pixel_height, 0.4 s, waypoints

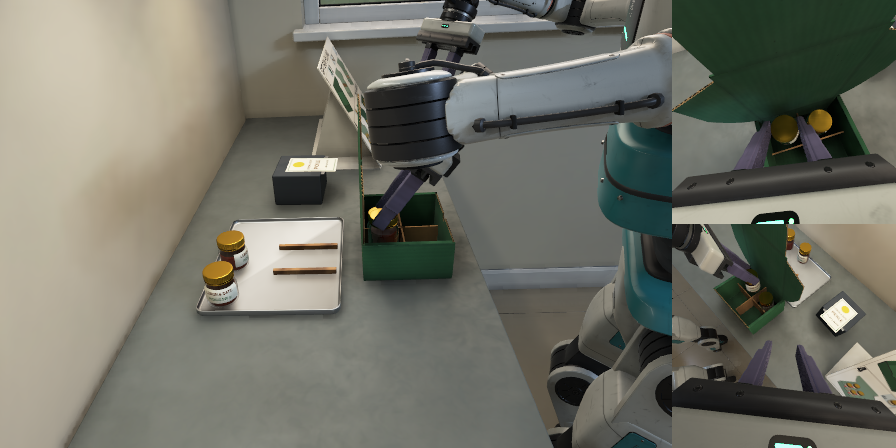R 170 303 997, -39 87 -31, -63 0 77, 45. L 63 417 736, -54 84 10, 18 0 98, 48. Base. Camera 523, -2 51 86, 100 5 0

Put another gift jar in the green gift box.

R422102220500500500500 L382229072500500500490 B500500500
